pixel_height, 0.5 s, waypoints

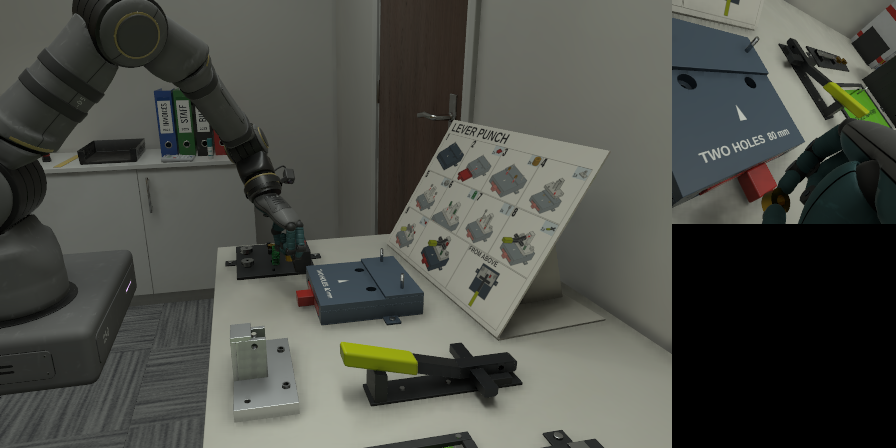R -83 320 796, 3 100 -4, 57 -5 -82, 5, tips 14 26 90, 15 50 92, 5 37 58. Base. Camera 385, 0 31 95, 100 1 0

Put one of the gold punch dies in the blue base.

R355277054499516500497t500502499i500498499m500500500 B500500500
